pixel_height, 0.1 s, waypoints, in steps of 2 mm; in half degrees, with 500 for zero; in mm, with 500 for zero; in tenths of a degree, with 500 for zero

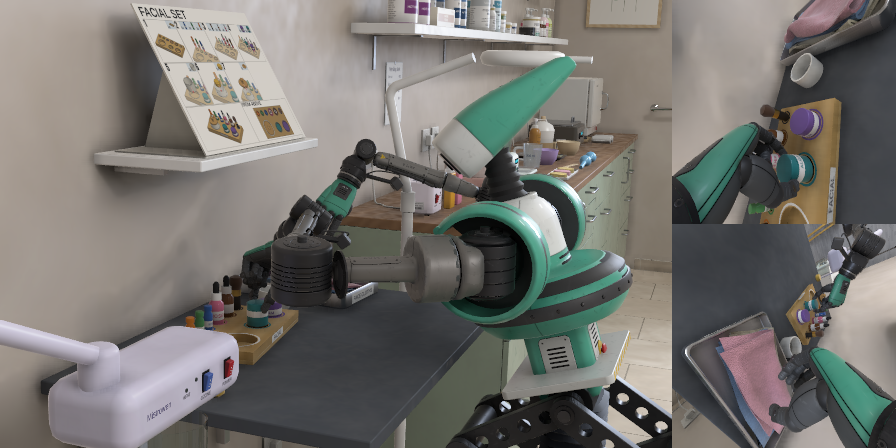R -14 436 2146, -37 89 27, -27 18 -95, 36, tips 15 21 124, 21 72 125, 4 73 125, -12 72 122, -27 75 109. L -142 495 1783, -30 94 -19, 53 0 -85, 22, tips 16 -21 124, 16 -72 125, 7 -45 63, -10 -43 56, -22 -41 51. Base. Camera 1343, 0 18 98, 100 -2 0

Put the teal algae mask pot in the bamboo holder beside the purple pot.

R325237454500500500501t500499500i500500500m500500500r500500500l500500500 L258305421500501500485t502478495i502521494m500500501r500500500l501501501 B500499500
